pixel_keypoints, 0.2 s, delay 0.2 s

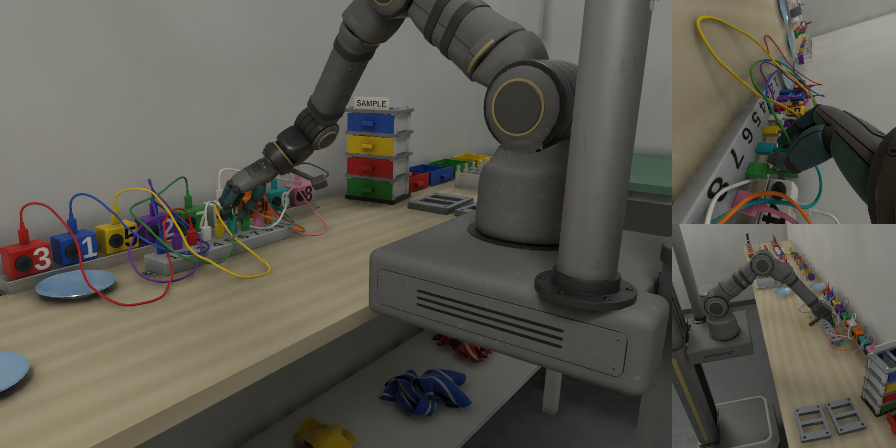R -184 -17 1068, -41 75 52, -74 5 -67, 8, tips 13 25 104, 13 54 105, 5 37 60. Base. Camera 326, 0 -96 -26

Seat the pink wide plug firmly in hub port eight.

R417404500403482505389487499t500499500i500500500m500500502 B500500500
